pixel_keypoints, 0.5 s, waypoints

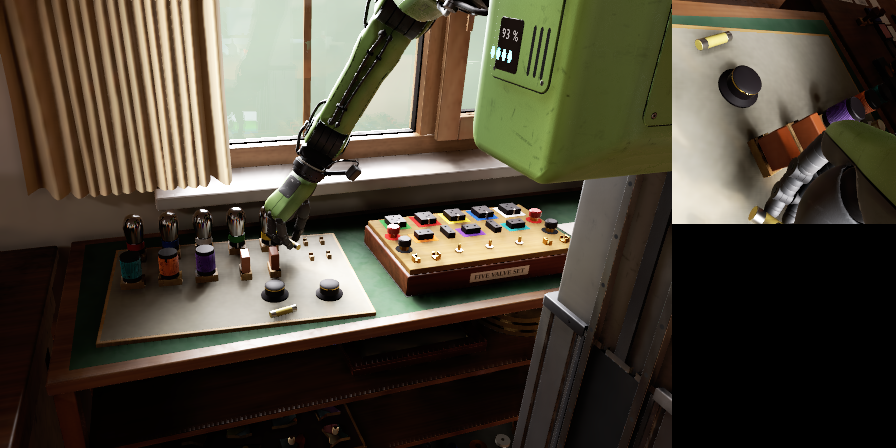R -91 31 1145, -2 74 68, -77 42 -47, 4, tips 14 36 124, 24 55 126, 6 55 125, -10 40 59. Base. Camera 569, 3 -90 -43

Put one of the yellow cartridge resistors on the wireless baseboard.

R408455442418504463410512467t502513496i498492497m499496498r500501499 B500500500
